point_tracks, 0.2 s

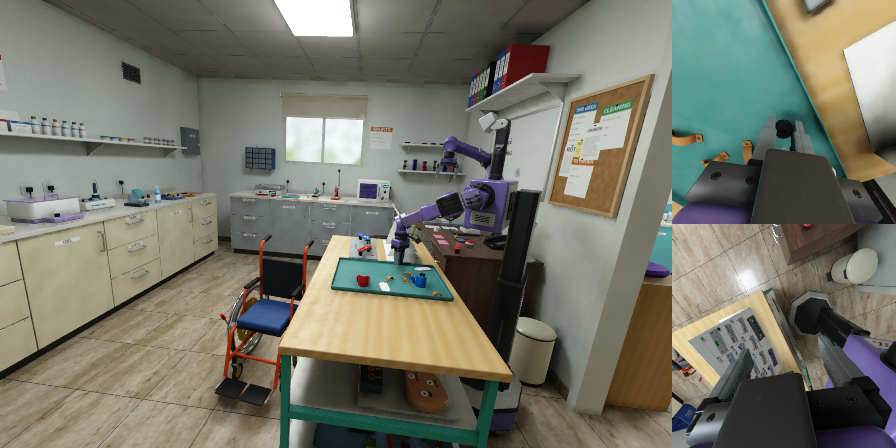R 703 -297 1789, -6 97 22, 94 12 -30, 94. L 321 194 1437, -5 97 22, 72 -12 69, 24. Base. Camera 523, 5 -97 -22
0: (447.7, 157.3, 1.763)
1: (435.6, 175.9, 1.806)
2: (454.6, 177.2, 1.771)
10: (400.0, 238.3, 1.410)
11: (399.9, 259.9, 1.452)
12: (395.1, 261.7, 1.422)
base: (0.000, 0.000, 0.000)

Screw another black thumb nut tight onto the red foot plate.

0: (447.6, 157.3, 1.763)
1: (435.5, 176.0, 1.806)
2: (454.5, 177.2, 1.772)
10: (386.8, 233.0, 1.416)
11: (385.1, 255.0, 1.452)
12: (384.0, 256.1, 1.434)
